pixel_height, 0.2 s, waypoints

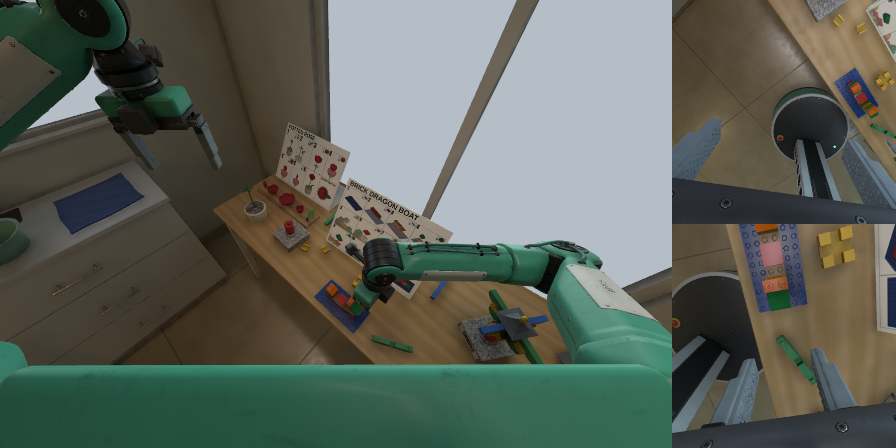R 94 600 231, 1 100 0, 67 -1 74, 48. L -286 248 358, 0 100 0, 100 0 0, 110. Base. Camera 826, 0 77 64, 100 0 0

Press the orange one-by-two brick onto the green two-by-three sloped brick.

done
